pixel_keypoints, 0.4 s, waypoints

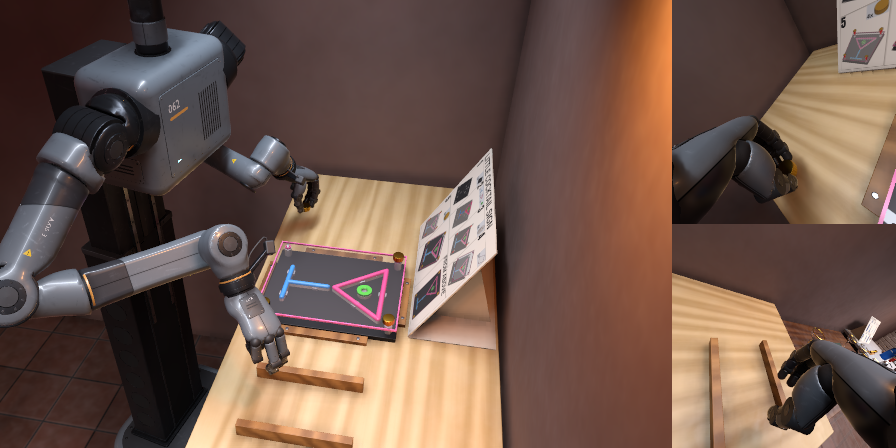R -126 239 1135, -1 80 60, 56 50 -66, 38, tips 17 19 123, 26 74 124, 6 74 125, -13 40 66. L -81 -52 1621, -1 81 59, -60 47 -65, 17, tips 17 -29 124, 25 -63 125, 6 -62 124, -14 -42 56. Base. Camera 1006, 1 -81 -59

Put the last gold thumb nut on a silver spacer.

R427622500425677499438704502t500500500i500500500m500500500r500500500 L454441454451503460458499452t502486497i499508498m500506498r500500500 B500500500
